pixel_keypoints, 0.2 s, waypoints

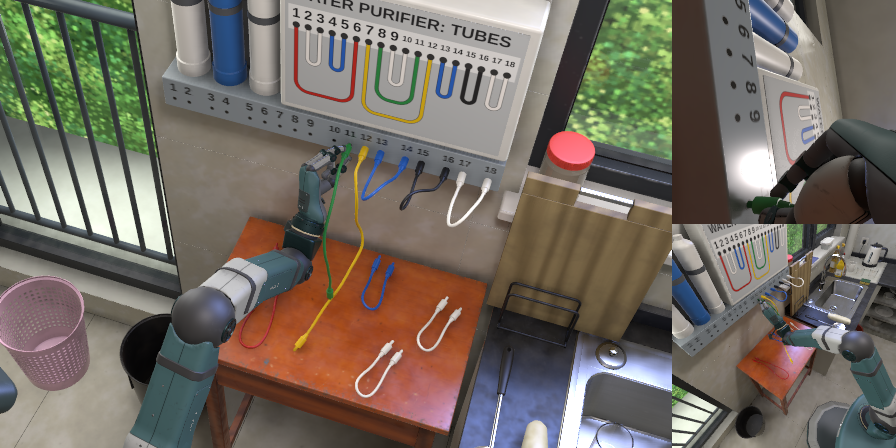R 13 -134 1681, 71 -64 28, -37 -69 -63, 2, tips 15 34 124, 16 58 125, 7 45 63. Base. Camera 1649, 4 -63 -78

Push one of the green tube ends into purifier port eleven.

R463452502508398501505389504t505533483i506468483m500500500 B500500500
